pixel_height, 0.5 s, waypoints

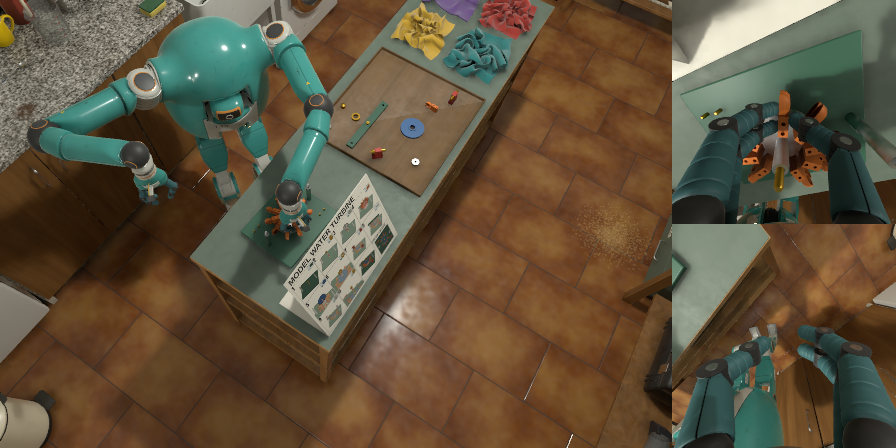R -507 1345 711, 1 100 -1, -96 1 -27, 30, tips 0 -24 146, 12 23 147, -12 23 147. L -94 1454 663, 4 100 1, -84 4 -54, 8, tips 0 13 145, 12 -12 147, -12 -12 146. Base. Camera 1520, 2 91 42, 100 -2 0

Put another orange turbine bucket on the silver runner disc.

R161196175500500500501t500500500i500500500m500500500 L295224081500500500505t500502500i500497500m500497500 B500500500
